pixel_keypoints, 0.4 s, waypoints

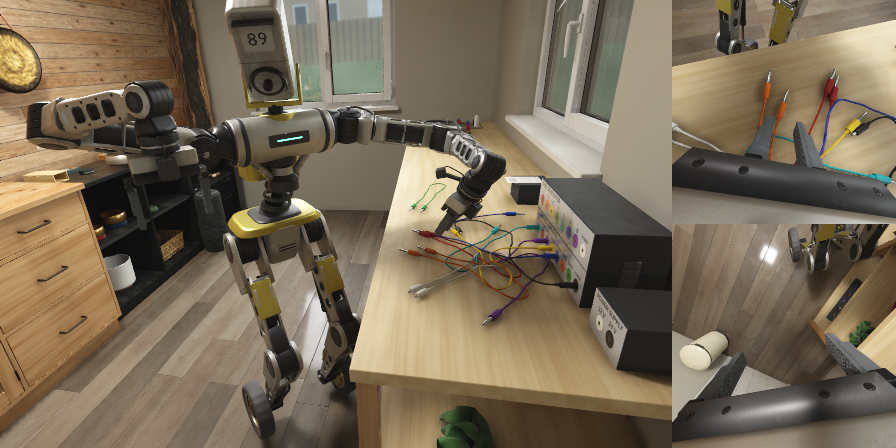R -303 -18 733, 6 92 38, 85 -25 47, 110. L 286 11 1026, -32 69 65, 66 -33 67, 29. Base. Camera 507, -6 -92 -38

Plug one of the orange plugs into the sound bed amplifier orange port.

R326391500 L625466503603505508594514509 B500500500
